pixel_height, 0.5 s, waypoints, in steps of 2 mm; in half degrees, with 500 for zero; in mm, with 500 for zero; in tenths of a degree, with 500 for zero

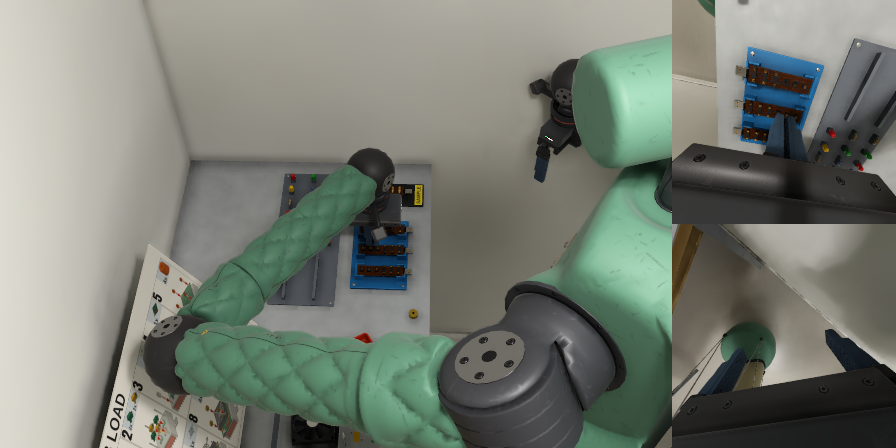R 363 1381 1161, -1 100 0, 68 1 74, 110. L -12 1445 1024, 0 100 0, -100 0 8, 3. Base. Camera 2359, -5 80 59, 100 6 0

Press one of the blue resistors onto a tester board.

R556157489 L383261450499500500499 B500500500
